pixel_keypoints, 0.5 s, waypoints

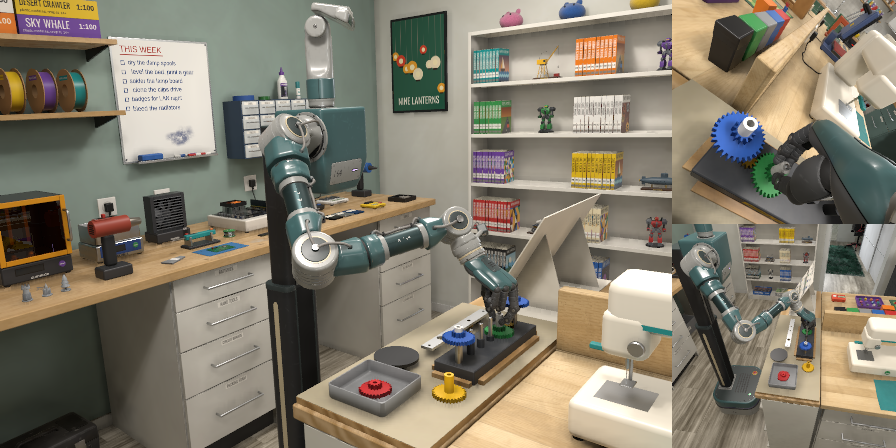R 355 203 1237, 4 98 21, 74 11 -66, 8, tips 15 37 124, 24 59 125, 6 59 125, -10 43 57, -22 41 51. Base. Camera 550, -5 -98 -20

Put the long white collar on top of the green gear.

R661559500652635502667640498t500497500i499503500m500504500r500499500l500500500 B500500500
